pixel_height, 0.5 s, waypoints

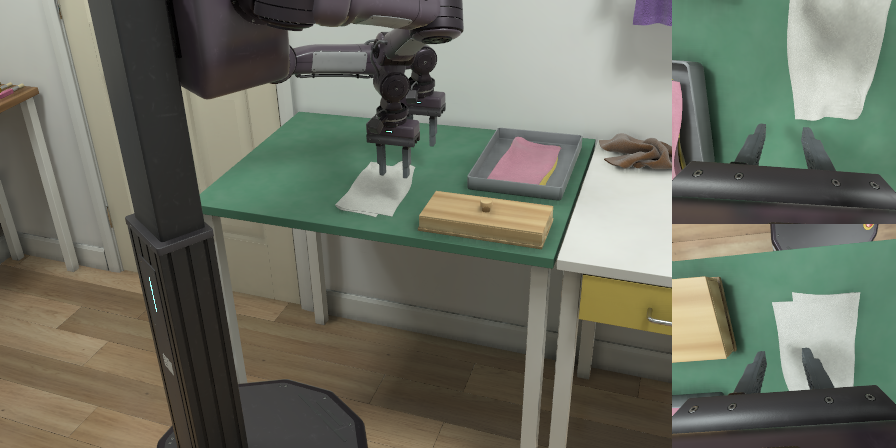R 79 777 1621, 0 100 0, -92 0 40, 45. L 157 778 1790, 0 100 1, -92 0 40, 45. Base. Camera 862, -3 49 87, 100 7 0

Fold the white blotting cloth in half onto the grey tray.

R395170082500500499500 L422139081500500500500
